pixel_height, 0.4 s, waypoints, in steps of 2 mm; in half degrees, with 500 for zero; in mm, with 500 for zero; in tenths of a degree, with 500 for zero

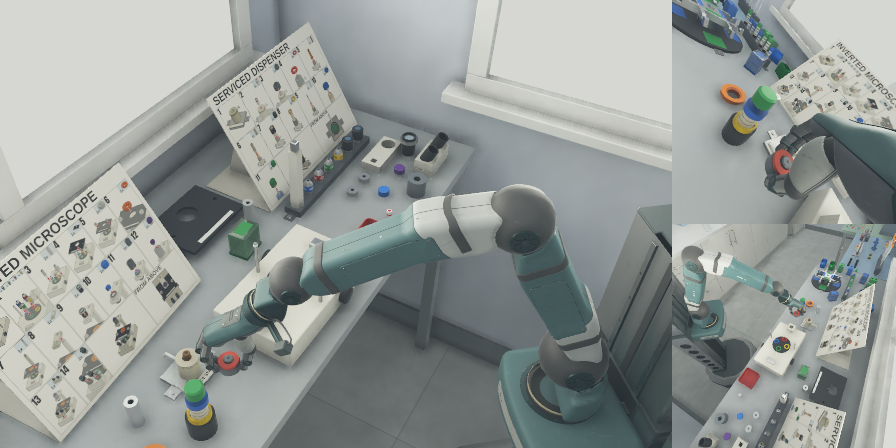R -182 1000 718, -2 100 0, -100 -2 4, 32, tips 15 23 124, 23 69 125, 7 70 125. Base. Camera 1930, 0 68 73, 100 -1 0

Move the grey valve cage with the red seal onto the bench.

R258386440500497499486t501511498i499496499m500496498 B500500500
